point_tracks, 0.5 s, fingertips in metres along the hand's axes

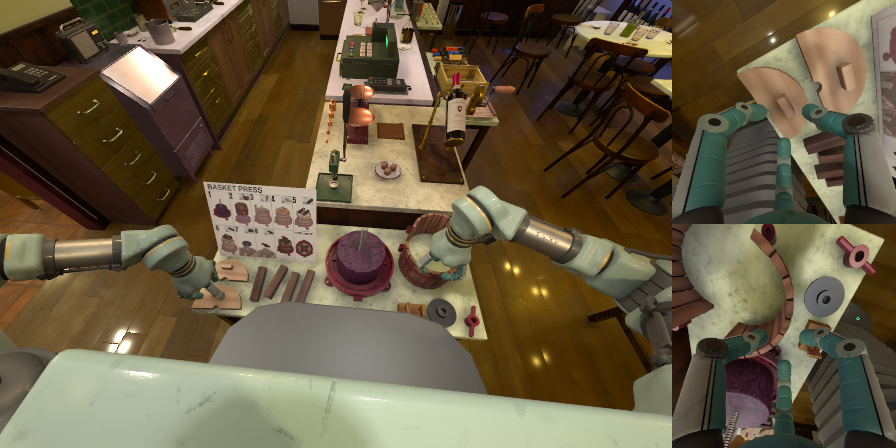R 265 115 640, 0 58 81, -33 77 -55, 42, tips 0 -29 146, 25 15 147, -25 15 147. L -353 185 682, 1 58 81, 2 -81 58, 47, tips 0 32 147, 27 -16 146, -27 -16 146. Base. Head 5 54. Camera 1388, 0 -58 -81
0: (452.7, 243.0, 0.543)
1: (436.1, 256.5, 0.657)
2: (433.8, 276.7, 0.624)
3 thumb: (0.000, -0.029, 0.146)
4 index: (0.025, 0.015, 0.147)
5 middle: (-0.025, 0.015, 0.147)
10: (188.9, 270.7, 0.584)
11: (213.7, 277.5, 0.701)
12: (206.2, 300.5, 0.662)
13 thumb: (0.000, 0.032, 0.147)
14 index: (0.027, -0.016, 0.146)
15 middle: (-0.027, -0.016, 0.146)
base: (0.000, 0.000, 0.000)
head: (0.095, 0.945)

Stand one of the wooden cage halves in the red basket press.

0: (447.7, 250.7, 0.569)
1: (432.6, 262.4, 0.684)
2: (430.2, 282.0, 0.650)
3 thumb: (0.000, -0.030, 0.146)
10: (188.9, 270.7, 0.584)
11: (213.7, 277.4, 0.701)
12: (206.1, 300.6, 0.662)
